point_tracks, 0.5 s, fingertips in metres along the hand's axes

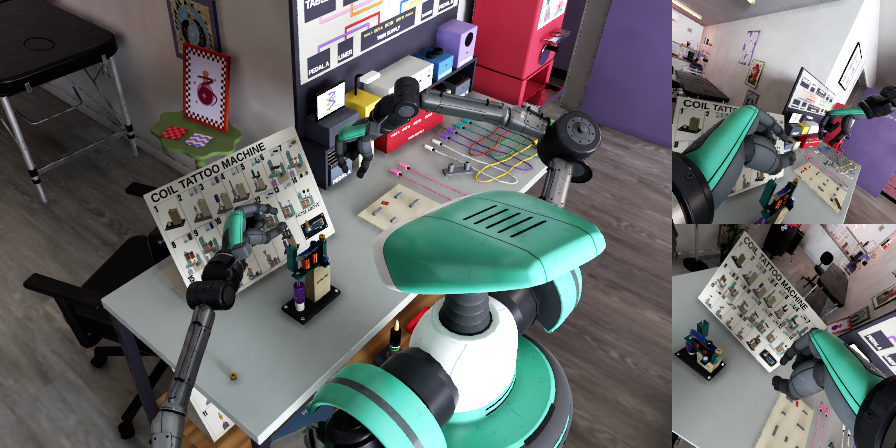R 36 -117 1306, 0 77 64, -86 -33 39, 10, tips 15 29 124, 15 65 126, 6 43 74, -10 40 66, -21 39 60. L -115 -10 1163, 71 -19 68, 50 81 -31, 9, tips 15 -30 125, 15 -64 125, 7 -44 74, -10 -40 66, -22 -39 60. Base. Camera 1950, 0 -76 -65
0: (353.0, 120.1, 1.230)
1: (357.8, 170.8, 1.301)
2: (345.7, 166.7, 1.312)
3 thumb: (0.015, 0.029, 0.124)
4 index: (0.015, 0.065, 0.126)
5 middle: (0.006, 0.043, 0.074)
6 ring: (-0.010, 0.040, 0.066)
7 little: (-0.021, 0.039, 0.060)
10: (222.8, 230.1, 1.082)
11: (278.6, 223.9, 1.158)
12: (271.5, 211.9, 1.167)
13 thumb: (0.015, -0.030, 0.125)
14 index: (0.015, -0.064, 0.125)
15 middle: (0.007, -0.044, 0.074)
16 ring: (-0.010, -0.040, 0.066)
17 little: (-0.022, -0.039, 0.060)
base: (0.000, 0.000, 0.000)

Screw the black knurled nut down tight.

0: (354.7, 117.4, 1.232)
1: (359.8, 168.2, 1.303)
2: (347.8, 164.0, 1.315)
4 index: (0.016, 0.065, 0.126)
5 middle: (0.006, 0.043, 0.075)
10: (241.4, 207.8, 1.070)
11: (287.0, 214.6, 1.165)
12: (278.2, 204.5, 1.177)
13 thumb: (0.014, -0.030, 0.125)
17 little: (-0.021, -0.039, 0.059)
base: (0.000, 0.000, 0.001)
